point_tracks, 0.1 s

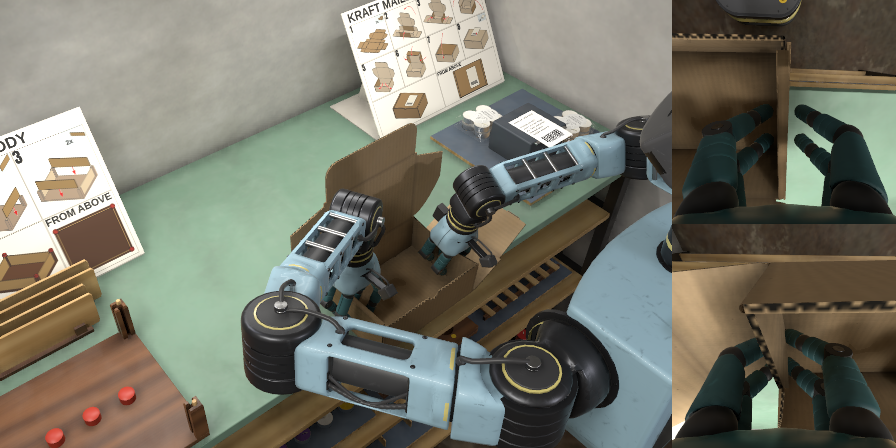R 194 70 1357, -18 55 81, -77 44 -47, 0, tips 18 -6 130, 19 6 130, -19 4 131, -19 -8 130. L 29 146 1233, 0 73 69, -76 44 -47, 21, tips 19 19 131, 19 -19 131, -19 -20 131, -19 20 131. Base. Camera 1808, 0 -73 -69
0: (458.4, 225.1, 1.260)
1: (442.0, 257.8, 1.362)
2: (434.5, 262.7, 1.353)
3: (0.018, -0.006, 0.130)
4: (0.019, 0.006, 0.130)
5: (-0.019, 0.004, 0.131)
6: (-0.019, -0.008, 0.130)
10: (353.1, 259.7, 1.151)
11: (342.7, 314.3, 1.224)
12: (360.8, 302.3, 1.243)
13: (0.019, 0.019, 0.131)
14: (0.019, -0.019, 0.131)
15: (-0.019, -0.020, 0.131)
16: (-0.019, 0.020, 0.131)
base: (0.000, 0.000, 0.000)

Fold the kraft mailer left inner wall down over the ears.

0: (458.1, 225.5, 1.261)
1: (441.7, 258.3, 1.363)
2: (434.2, 263.2, 1.353)
3: (0.017, 0.021, 0.112)
4: (0.020, -0.031, 0.099)
5: (-0.019, -0.035, 0.098)
6: (-0.018, 0.033, 0.095)
10: (352.9, 243.9, 1.127)
11: (345.0, 298.9, 1.202)
12: (358.0, 290.4, 1.216)
13: (0.019, 0.011, 0.129)
14: (0.019, -0.009, 0.128)
15: (-0.019, -0.010, 0.128)
16: (-0.019, 0.010, 0.128)
